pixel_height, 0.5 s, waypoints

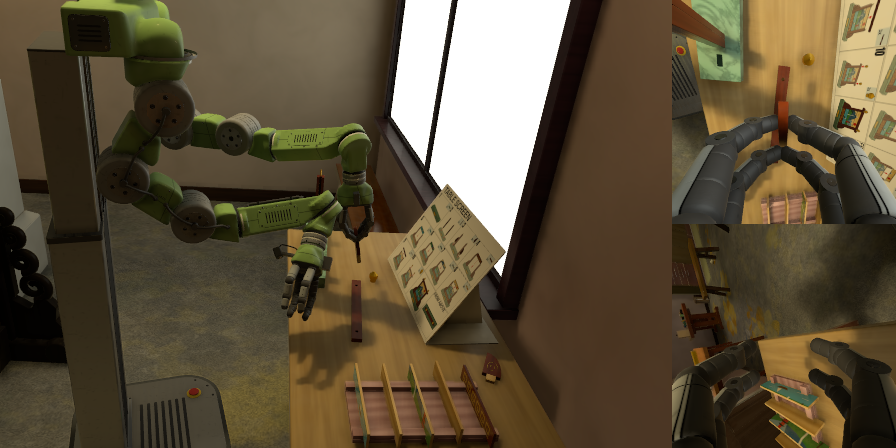R -31 703 1013, -18 68 -72, 15 74 66, 54, tips 18 -35 147, 18 35 147, -18 35 147, -18 -35 146. L 109 642 1291, 14 99 -2, 99 -14 7, 4, tips 19 9 146, 18 -11 146, -18 -7 146, -18 3 145. Base. Camera 842, 4 43 90, 100 -8 0

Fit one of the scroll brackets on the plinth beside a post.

R300311167530556465501i500500500m500500500r500500500 L329241163540504512496t500473483i500538475m500537474r500467475 B500500500
